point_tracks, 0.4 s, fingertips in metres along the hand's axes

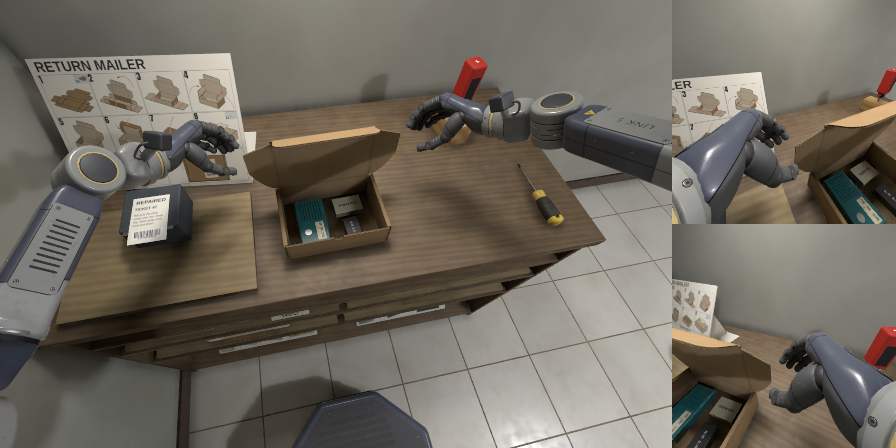R 172 -187 635, -65 39 66, -24 -92 31, 42, tips 15 18 124, 20 75 125, 4 75 125, -13 76 122, -28 78 109. L -207 -130 595, 59 21 78, 10 94 -32, 41, tips 15 -19 125, 21 -75 126, 4 -75 125, -12 -76 122, -27 -77 109. Base. Camera 1473, 2 -50 -87
0: (471.2, 96.0, 0.557)
1: (421.9, 146.2, 0.626)
2: (412.6, 121.8, 0.645)
3 thumb: (0.015, 0.018, 0.124)
4 index: (0.020, 0.075, 0.125)
5 middle: (0.004, 0.075, 0.125)
6 ring: (-0.013, 0.076, 0.122)
7 little: (-0.028, 0.078, 0.109)
10: (167.1, 129.1, 0.501)
11: (229.2, 170.3, 0.585)
12: (229.7, 143.3, 0.604)
13 thumb: (0.015, -0.019, 0.125)
14 index: (0.021, -0.075, 0.126)
15 middle: (0.004, -0.075, 0.125)
16 ring: (-0.012, -0.076, 0.122)
17 little: (-0.027, -0.077, 0.109)
base: (0.000, 0.000, 0.000)

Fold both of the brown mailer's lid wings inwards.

0: (462.1, 90.5, 0.566)
1: (414.9, 141.0, 0.634)
2: (405.4, 117.2, 0.653)
10: (164.1, 127.8, 0.504)
11: (226.7, 168.1, 0.589)
12: (226.2, 141.2, 0.609)
